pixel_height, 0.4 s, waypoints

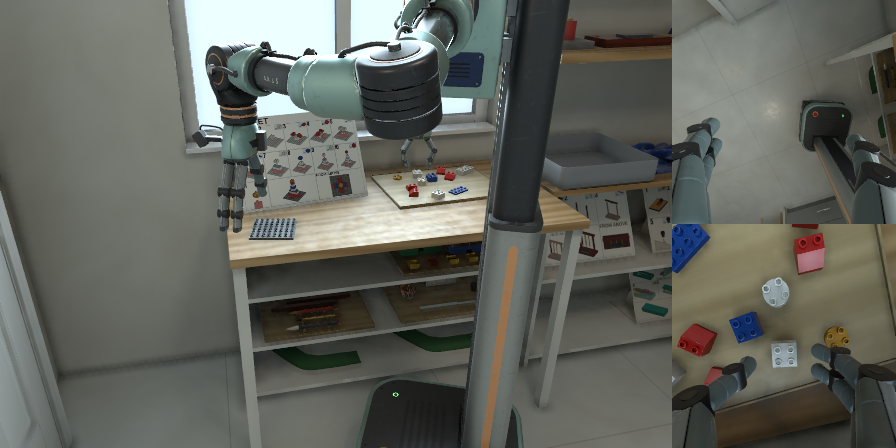R 286 657 1875, 0 99 -14, -100 0 -1, 57, tips 0 -38 146, 12 36 147, -12 36 147. L -157 381 879, 0 100 0, 23 0 97, 126, tips 0 75 145, 12 -74 147, -12 -74 147. Base. Camera 717, 0 43 90, 100 1 0

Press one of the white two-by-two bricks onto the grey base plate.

R416170032500499500483t500509500i500491500m500491500 L246204336 B500500500
